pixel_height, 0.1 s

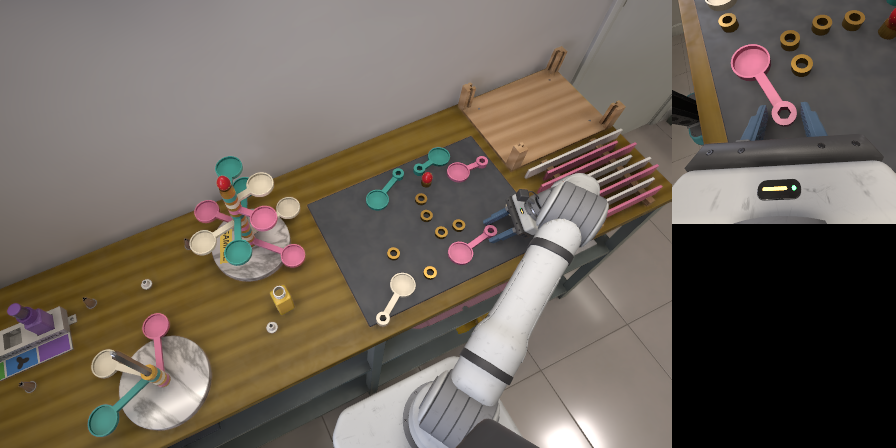R 377 1167 616, -70 71 -8, -13 -1 99, 47. Base. Camera 1193, -4 87 48, 100 5 0

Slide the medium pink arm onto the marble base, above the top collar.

R490229026500500500484
